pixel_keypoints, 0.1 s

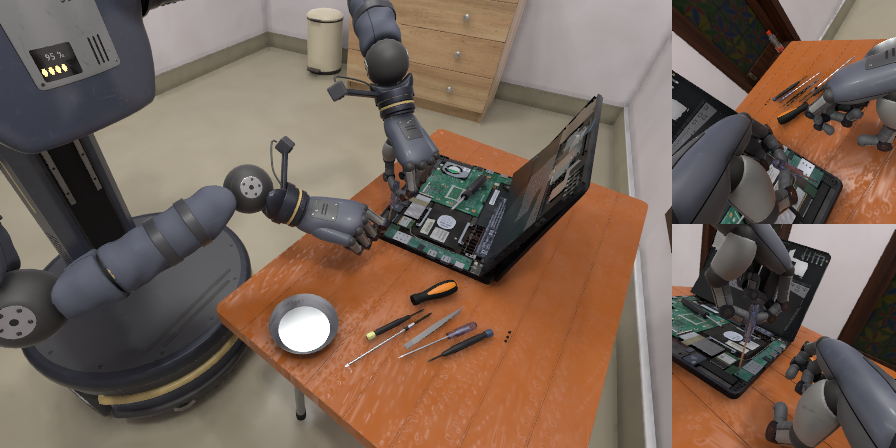R 49 22 656, 44 47 77, 88 -4 -47, 17, tips 17 25 106, 17 69 107, 6 44 74, -10 40 66, -21 40 59. L 111 -52 660, -4 77 64, -45 -59 67, 1, tips 17 -34 107, 19 -55 108, 6 -45 63, -10 -43 56, -22 -42 51. Camera 1003, 3 -74 -68

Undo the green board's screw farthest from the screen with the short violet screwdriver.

R497465500516518502537517498t500500501i500500500m500500500r500500499l500500500 L572362498560451496564459500t503478486i504521483m500500500r500499500l500500500
